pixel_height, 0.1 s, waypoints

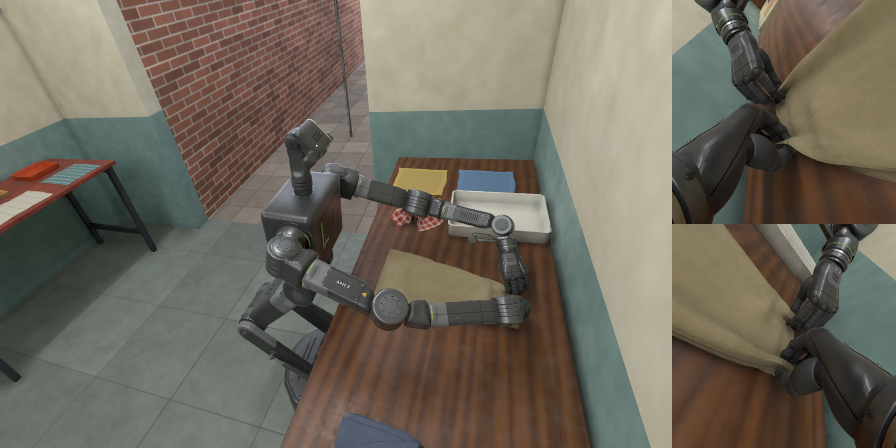R 412 969 737, 21 98 2, 44 -11 89, 4, tips 16 40 121, 21 58 124, 4 60 124, -12 58 122, -28 60 110. L 458 968 860, 16 98 -14, 17 11 98, 3, tips 16 -41 121, 21 -59 124, 4 -60 124, -12 -58 122, -28 -60 109. Base. Camera 986, -8 58 81, 99 13 0

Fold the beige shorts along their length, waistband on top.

R508321013499500501496t502522490i499486495m500494498r500498500l500499500 L509291014501500500497t503478489i499514495m500507497r500502500l500500500 B500500500
